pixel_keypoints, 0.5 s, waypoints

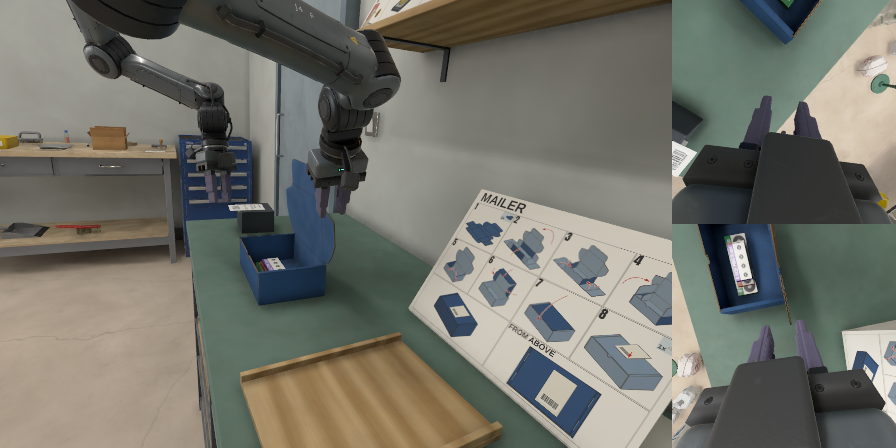R -9 -32 697, -12 71 70, 93 -17 33, 30. L -314 -70 982, 8 100 6, -59 9 -80, 31. Base. Camera 395, 6 -96 -29

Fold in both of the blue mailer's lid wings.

R502395500 L434366546436428540453424518 B500500500
